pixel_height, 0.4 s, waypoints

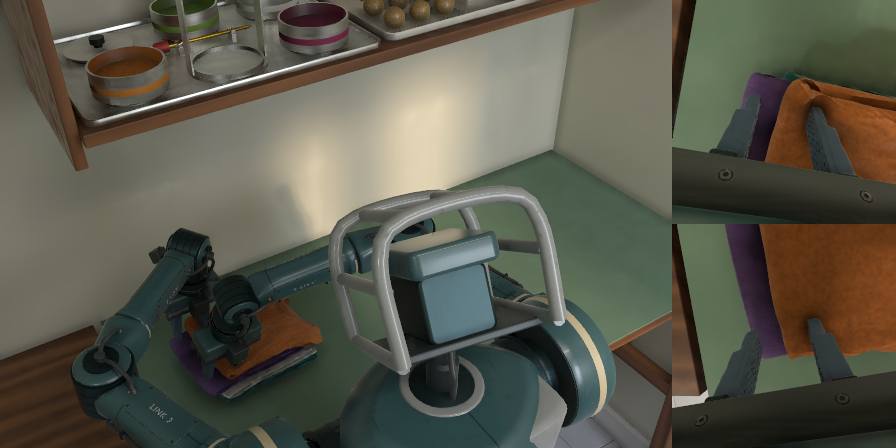R -245 984 923, -26 94 21, 79 8 61, 43. L -317 985 1023, -16 98 10, 79 7 61, 43. Base. Camera 1075, -2 59 80, 100 4 0

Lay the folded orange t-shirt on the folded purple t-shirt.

R218364093494500508503 L187325093494500508503 B500500500
